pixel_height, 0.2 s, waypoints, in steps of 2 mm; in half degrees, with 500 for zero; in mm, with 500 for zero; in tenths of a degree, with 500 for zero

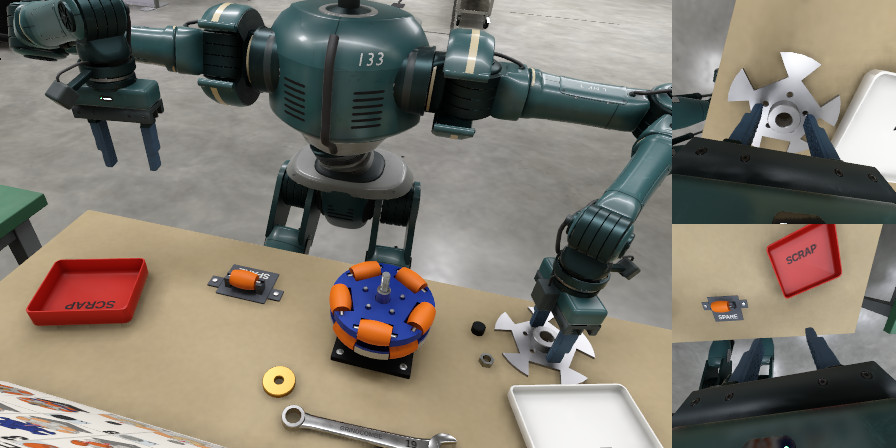R -298 350 601, 0 100 0, -100 0 8, 58. L 356 550 445, 0 100 0, 1 0 -100, 58. Base. Camera 1369, 3 61 79, 100 -5 0

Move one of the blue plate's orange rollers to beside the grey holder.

R132159509500500500500 L546323424500499500500 B500500500
